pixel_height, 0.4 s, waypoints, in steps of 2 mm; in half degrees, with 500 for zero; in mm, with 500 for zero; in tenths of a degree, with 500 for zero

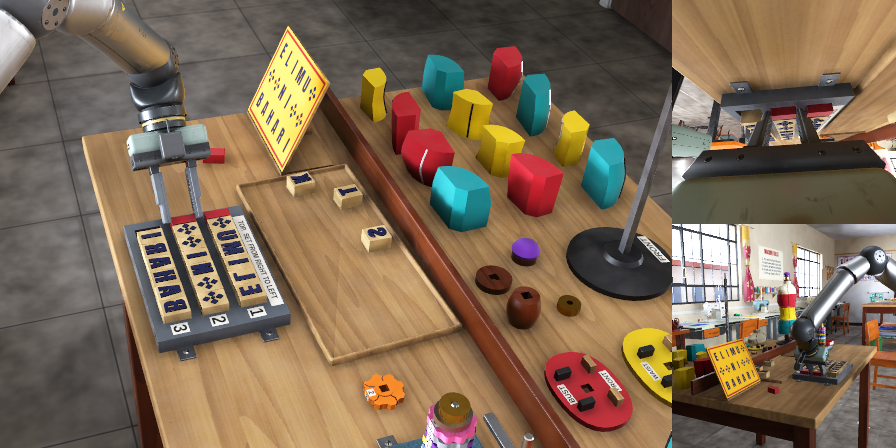R -183 823 1055, 23 76 -61, 94 -1 35, 35. Base. Camera 1643, 3 62 78, 100 -5 0

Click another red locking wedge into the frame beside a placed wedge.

R180211410501500501515 B500500500
